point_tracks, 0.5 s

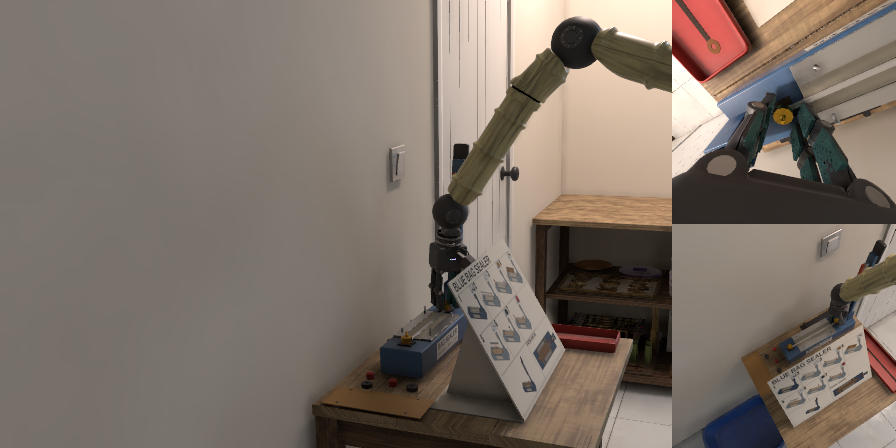R 274 188 2062, -1 95 32, -95 10 -31, 31. Base. Camera 691, -3 -98 -19
0: (446.9, 253.4, 2.023)
1: (453.7, 297.0, 2.070)
2: (435.1, 299.6, 2.054)
base: (0.000, 0.000, 0.000)

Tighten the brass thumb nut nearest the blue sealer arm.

0: (445.1, 254.0, 2.024)
1: (451.5, 298.3, 2.064)
2: (437.2, 299.1, 2.062)
